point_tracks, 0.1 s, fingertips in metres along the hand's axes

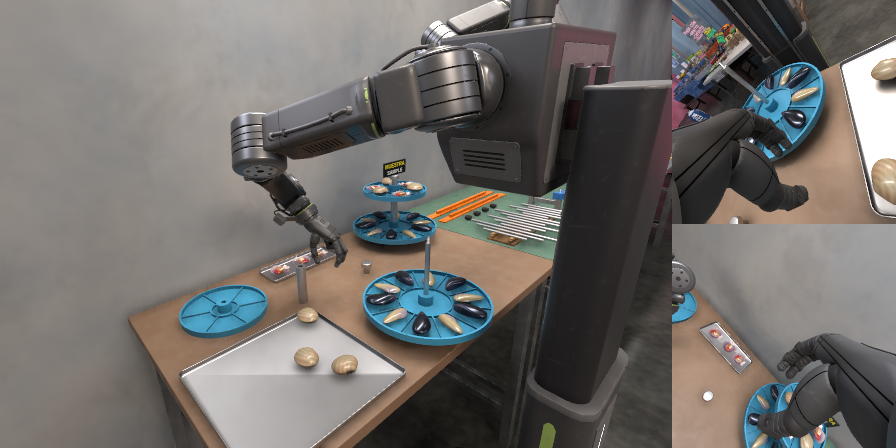R 168 -276 980, 4 93 35, -78 -19 59, 49, tips 13 9 104, 20 70 105, 5 70 105, -8 34 55, -18 33 50. L -22 94 949, 5 93 35, -95 -6 31, 42, tips 12 -12 104, 20 -66 105, 5 -67 105, -8 -33 56, -18 -32 50. Base. Camera 566, -5 -93 -35
0: (399.5, 68.8, 0.937)
1: (410.6, 118.4, 0.959)
2: (387.4, 117.8, 1.000)
3 thumb: (0.013, 0.009, 0.104)
4 index: (0.020, 0.070, 0.105)
5 middle: (0.005, 0.070, 0.105)
6 ring: (-0.008, 0.034, 0.055)
7 little: (-0.018, 0.033, 0.050)
10: (323.6, 215.6, 0.907)
11: (315.2, 258.8, 0.959)
12: (337.9, 261.1, 0.940)
13 thumb: (0.012, -0.012, 0.104)
14 index: (0.020, -0.066, 0.105)
15 middle: (0.005, -0.067, 0.105)
16 ring: (-0.008, -0.033, 0.056)
17 little: (-0.018, -0.032, 0.050)
base: (0.000, 0.000, 0.000)

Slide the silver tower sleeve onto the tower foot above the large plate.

0: (399.5, 68.9, 0.938)
1: (410.7, 118.4, 0.959)
2: (387.4, 117.9, 1.001)
10: (301.9, 209.7, 0.935)
11: (293.8, 253.0, 0.980)
12: (317.0, 252.8, 0.975)
